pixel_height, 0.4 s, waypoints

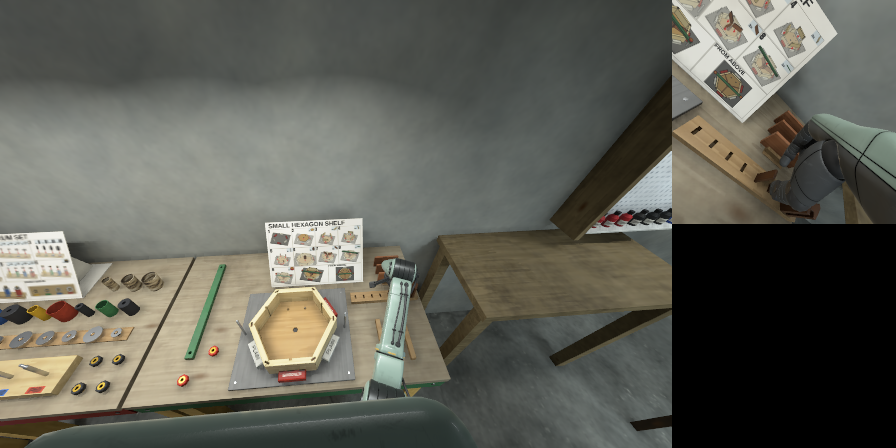R 227 799 518, 21 98 -6, -4 7 100, 13, tips 19 34 149, 20 79 150, 8 52 89, -13 48 80. Base. Head 86 42. Camera 902, 0 67 74, 100 0 0

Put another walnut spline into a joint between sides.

R389285085500501500489t500507500i501490500m500500499r500500500 B500500500 E496500
